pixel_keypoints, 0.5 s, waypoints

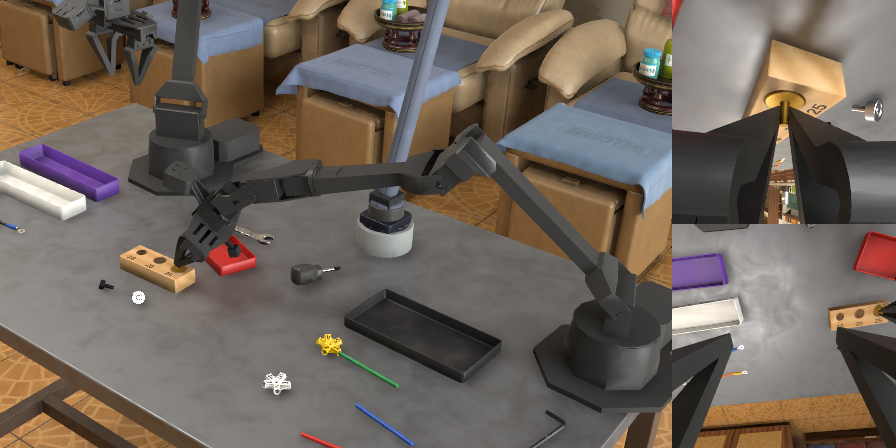R -354 -250 1651, -5 88 48, 74 35 -57, 66. L -254 57 1611, -64 56 52, -29 45 -84, 5. Camera 869, 4 -88 -47

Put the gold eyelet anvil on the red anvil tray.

R285189493272285492305305498 L385482498340550499346541497
